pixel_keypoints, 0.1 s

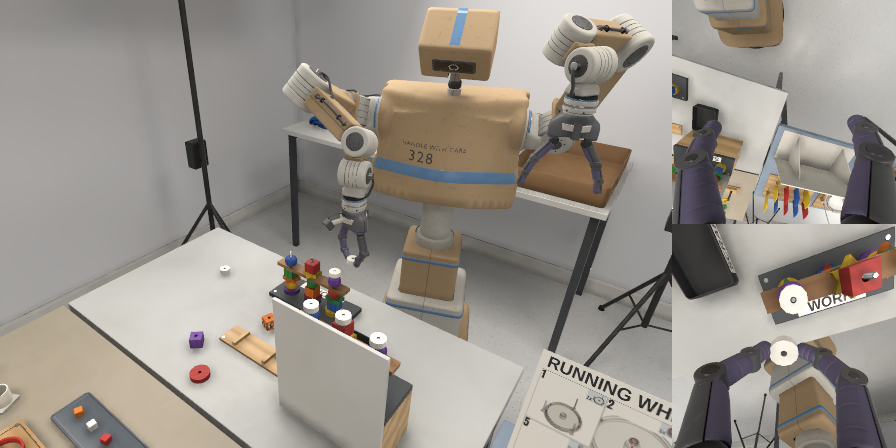R 42 88 1178, -1 87 49, -55 -41 73, 22, tips 0 -20 145, 0 19 146. L 466 -86 962, -2 88 47, 96 15 -23, 126, tips 0 75 146, 0 -74 147. Base. Camera 1630, 1 -87 -49

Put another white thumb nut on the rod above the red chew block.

R505478496509543502501536491t500512495i500481493 L735353500758444500684431500 B500500500
